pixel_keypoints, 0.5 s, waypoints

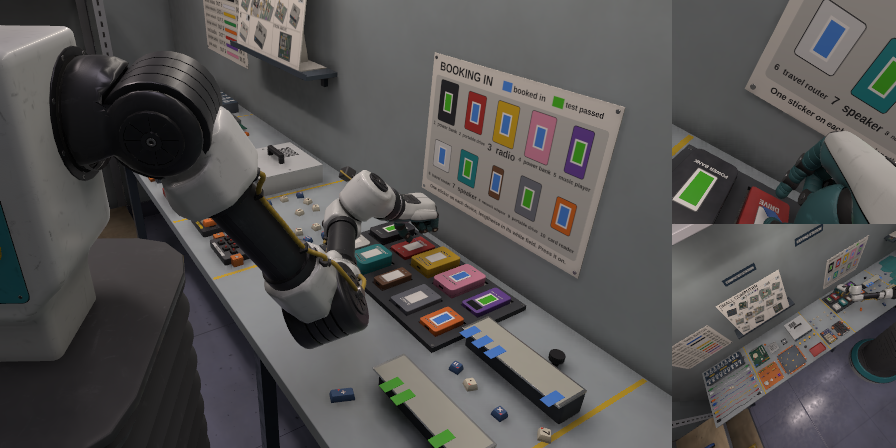R 170 18 1160, 19 67 71, 83 -50 25, 9, tips 15 29 124, 15 64 126, 6 43 74, -10 40 66, -21 39 59. Base. Camera 634, 1 -87 -49

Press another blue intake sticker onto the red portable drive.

R590447520572519502580517505t500500500i500500500m500500500r500500501l500500500 B500500500
